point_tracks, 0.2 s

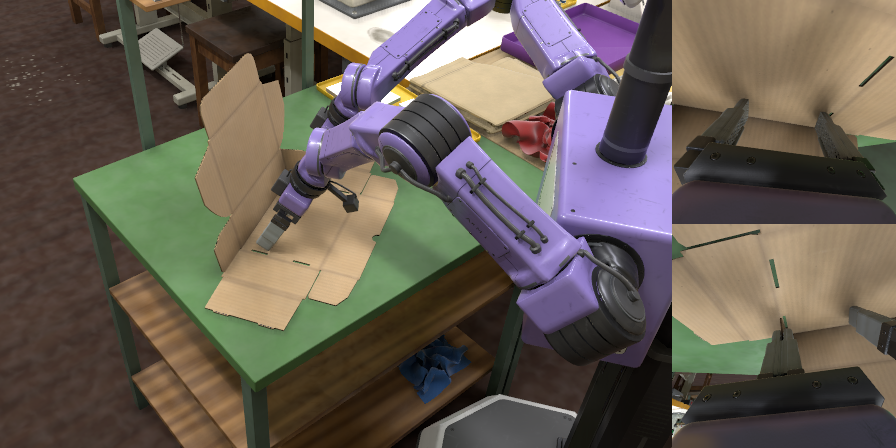R -42 -123 1417, -43 59 68, -32 61 -73, 3. L -111 1 1326, -47 57 67, -31 61 -73, 94. Base. Camera 884, 3 -76 -65
0: (340.6, 119.9, 1.335)
1: (316.0, 158.2, 1.425)
2: (312.1, 164.4, 1.408)
10: (304.1, 184.6, 1.245)
11: (263.7, 242.8, 1.285)
12: (286.3, 205.3, 1.368)
base: (0.000, 0.000, 0.000)

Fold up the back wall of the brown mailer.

0: (341.1, 124.9, 1.341)
1: (317.2, 163.1, 1.431)
2: (313.3, 169.6, 1.414)
10: (303.0, 188.7, 1.252)
11: (263.7, 247.2, 1.291)
12: (285.7, 209.3, 1.374)
base: (0.000, 0.000, 0.001)
